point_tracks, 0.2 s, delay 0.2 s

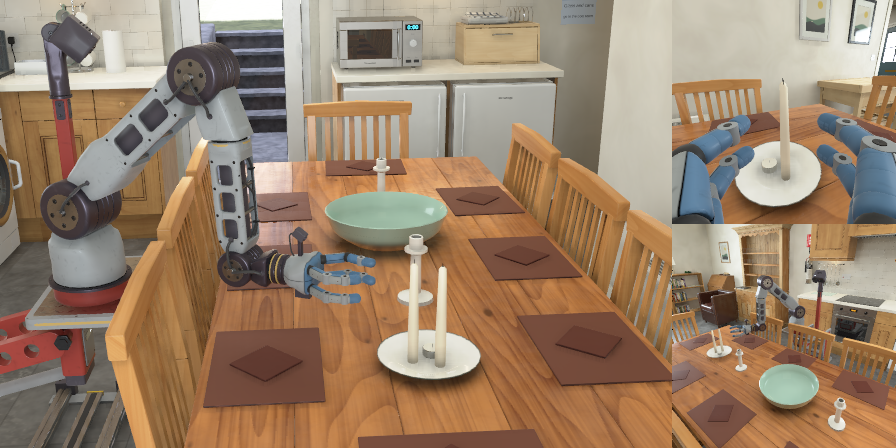R 47 105 1487, 94 10 -33, -35 31 -89, 68, tips 19 -42 147, 18 42 147, -18 43 147, -18 -41 147. Base. Camera 741, -2 -95 -32
0: (301.3, 270.9, 1.527)
1: (367.3, 270.4, 1.525)
2: (352.4, 287.5, 1.448)
3: (0.019, -0.042, 0.147)
4: (0.018, 0.042, 0.147)
5: (-0.018, 0.043, 0.147)
6: (-0.018, -0.041, 0.147)
base: (0.000, 0.000, 0.000)

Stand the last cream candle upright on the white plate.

0: (291.3, 261.0, 1.528)
1: (357.4, 260.1, 1.527)
2: (341.6, 277.2, 1.448)
4: (0.018, 0.044, 0.147)
6: (-0.018, -0.043, 0.147)
